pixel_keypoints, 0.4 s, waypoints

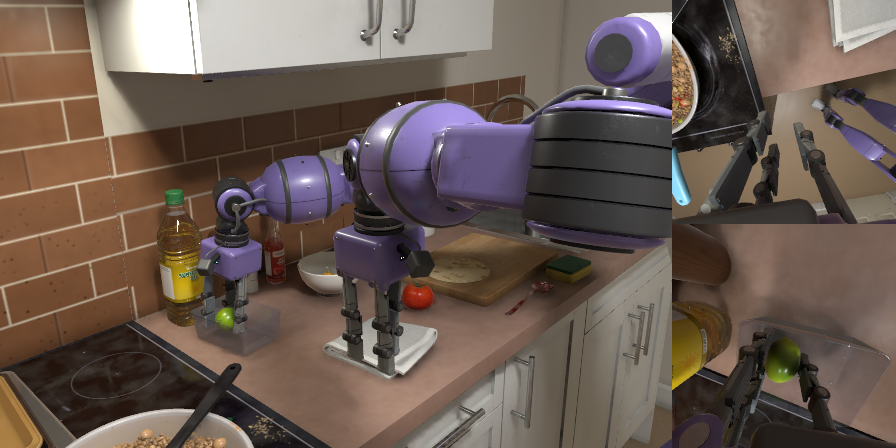R -209 185 1169, -9 93 36, 78 29 -55, 41. L 60 161 792, 3 95 30, 71 -24 66, 30. Camera 562, -4 -95 -30

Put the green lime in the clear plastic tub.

R395561501381632505407655498 L542553500
